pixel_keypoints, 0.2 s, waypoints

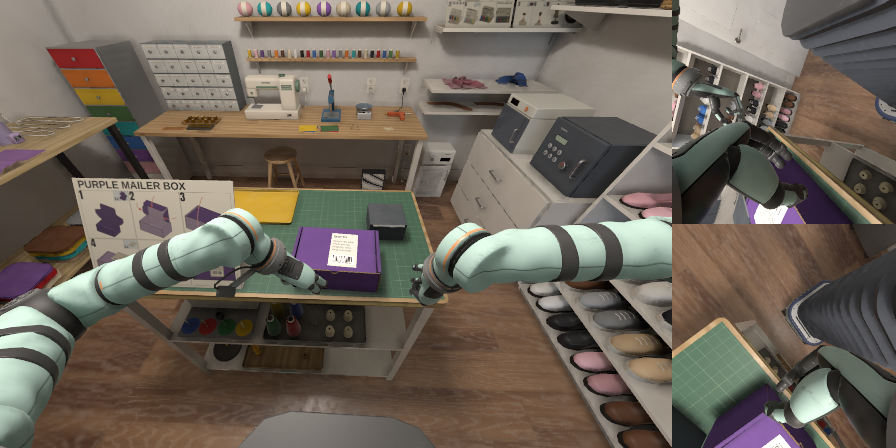R 169 109 505, -11 -18 98, -6 98 17, 7, tips 13 25 105, 13 54 106, 5 36 62. L -67 131 510, 1 44 90, -96 -23 13, 31, tips 12 -18 105, 18 -61 105, 4 -61 105. Base. Head 3 41. Camera 601, 0 -72 -69

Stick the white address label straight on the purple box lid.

done
